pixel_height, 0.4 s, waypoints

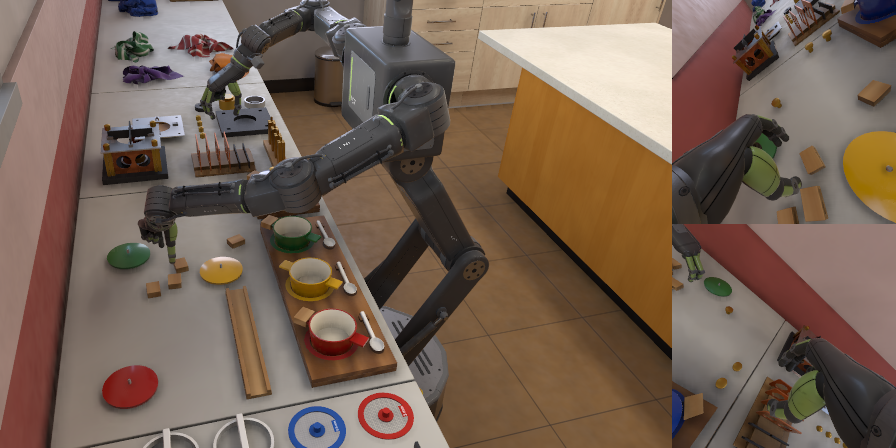R -290 707 1591, 1 100 0, -95 1 -32, 52, tips 15 13 124, 24 80 125, 7 80 125, -10 40 66, -22 39 59. L -368 878 1156, 1 100 0, 45 -1 -89, 57, tips 15 -11 124, 24 -83 126, 7 -83 125, -10 -40 66, -21 -39 59. Base. Camera 936, 2 56 83, 100 -4 0

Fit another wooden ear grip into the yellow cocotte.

R223112229500500500501t500500500i500501500m500501500r500500500l501499499 L180260020501503500501t500500501i500500500m500500500r500500500l500500500
